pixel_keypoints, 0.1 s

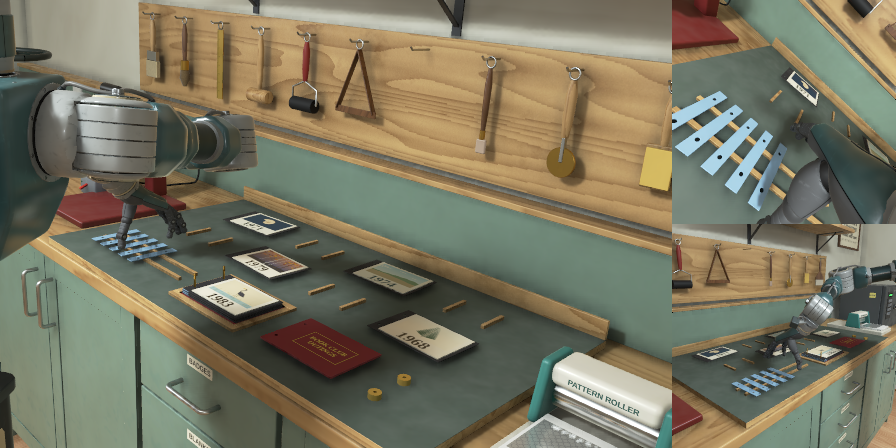R -414 31 1572, -5 94 33, 64 -22 74, 96, tips 16 -14 121, 24 127 113, 4 126 120, -15 127 113, -28 77 109. Base. Camera 612, 6 -95 -31

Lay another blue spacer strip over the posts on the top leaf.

R309446501288534502332514501t500500500i500500500m500500500r500500500l499501500 B500500500
